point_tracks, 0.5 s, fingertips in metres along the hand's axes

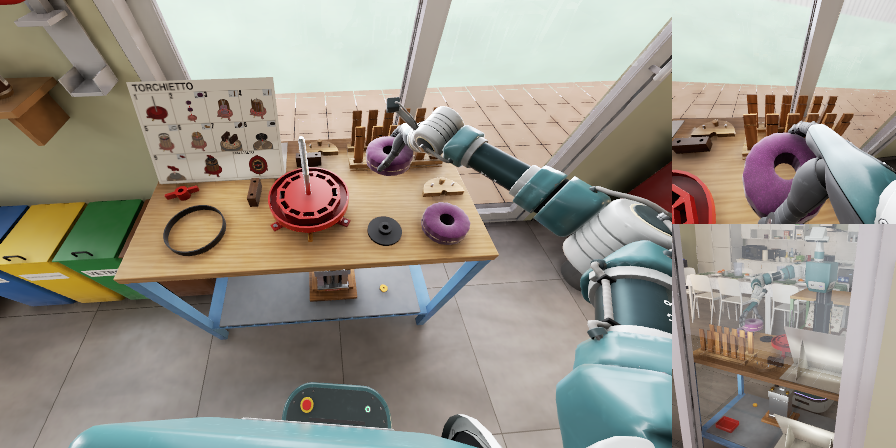R 143 -196 715, -43 36 83, 38 -76 53, 96, tips 15 -17 119, 22 120 115, 3 121 116, -13 119 114, -28 111 97. Base. Camera 630, 0 -58 -82
0: (416.3, 123.2, 0.616)
1: (380.2, 165.8, 0.684)
2: (391.8, 140.2, 0.746)
3 thumb: (0.015, -0.017, 0.119)
4 index: (0.022, 0.120, 0.115)
5 middle: (0.003, 0.121, 0.116)
6 ring: (-0.013, 0.119, 0.114)
7 little: (-0.028, 0.111, 0.097)
base: (0.000, 0.000, 0.000)

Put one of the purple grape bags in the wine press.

0: (406.9, 71.5, 0.515)
1: (369.2, 131.2, 0.573)
2: (374.0, 103.3, 0.639)
3 thumb: (0.015, 0.014, 0.125)
4 index: (0.020, 0.099, 0.122)
5 middle: (0.005, 0.109, 0.119)
6 ring: (-0.011, 0.113, 0.116)
7 little: (-0.028, 0.113, 0.096)
